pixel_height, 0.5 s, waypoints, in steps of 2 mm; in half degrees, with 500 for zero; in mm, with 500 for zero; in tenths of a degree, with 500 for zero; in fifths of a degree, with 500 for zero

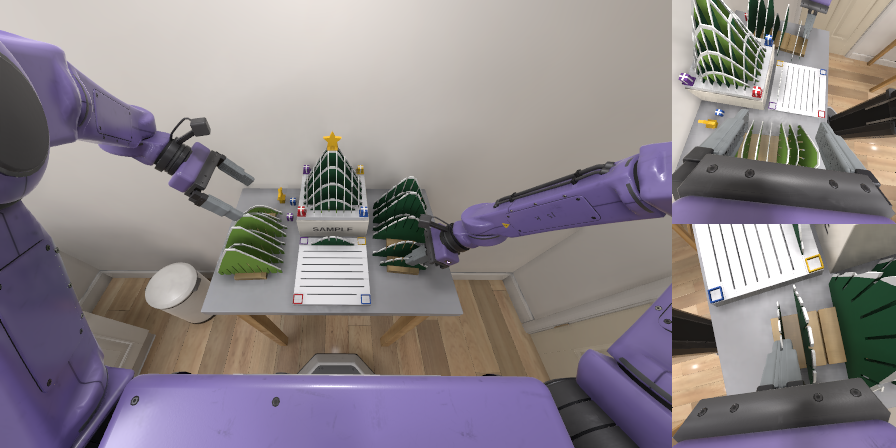R 210 564 281, -48 88 4, 10 1 99, 2. L -210 370 340, 65 76 -1, -1 0 -100, 94. Base. Head 0 54. Camera 1502, 0 81 58, 100 0 0

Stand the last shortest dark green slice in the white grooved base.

R409251499500500500498 L240195566 B500500500 E501499
